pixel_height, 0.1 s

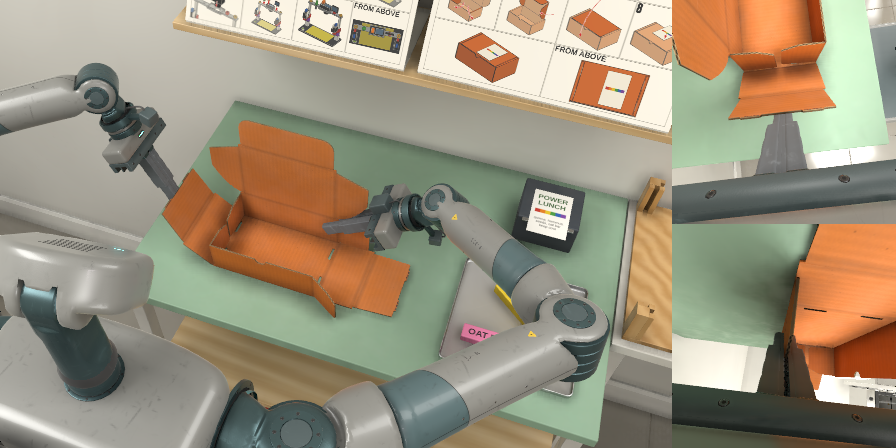R 2 1107 897, -78 55 28, -34 0 -94, 2. L -306 1055 933, 39 91 -14, -32 -1 -95, 0. Base. Camera 1157, 1 78 63, 100 -1 0

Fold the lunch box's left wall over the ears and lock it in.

R330225051500500500498 L193194117482458506500 B500500500
